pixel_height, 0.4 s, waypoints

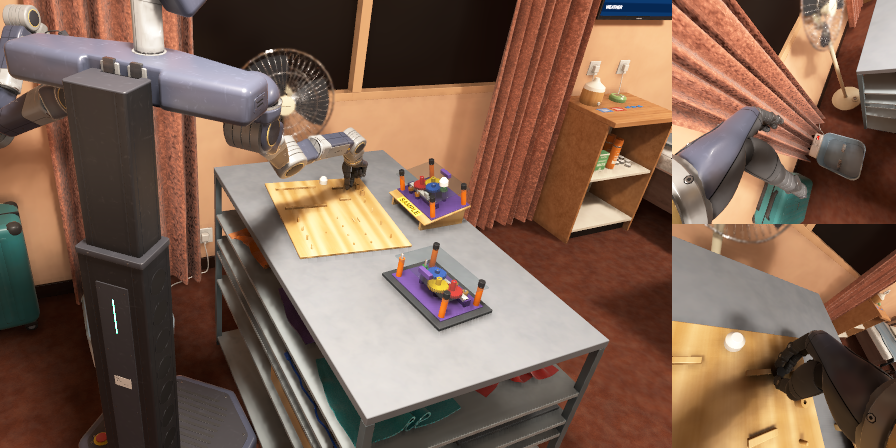R 133 898 1760, 0 100 0, 24 0 97, 9, tips 15 35 124, 24 59 125, 6 58 125, -10 40 61, -21 40 55. L -734 600 1650, 0 100 0, -28 0 -96, 96, tips 15 12 123, 21 -106 124, 4 -106 125, -13 -107 122, -28 -104 102. Base. Camera 924, 5 52 86, 99 -10 0

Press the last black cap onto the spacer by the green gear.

R348179045500502500491t502518493i498489496m499491496r500500497l500501497 L067084324500500500500 B500500500
